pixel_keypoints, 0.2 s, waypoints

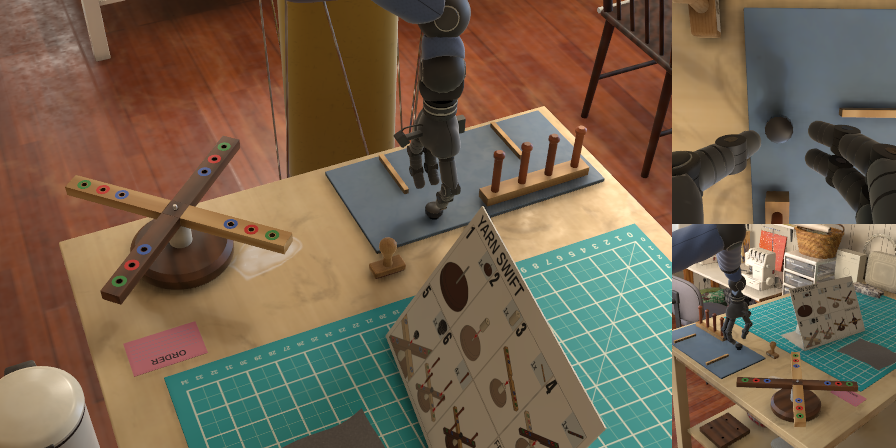R 184 -67 1799, 2 73 68, -34 -64 69, 45, tips 0 -34 177, 15 33 178, -15 33 179. Base. Camera 2163, -2 -73 -69

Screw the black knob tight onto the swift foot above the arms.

R600372501604463501590432501t500501500i500499501m500499500 B500500500
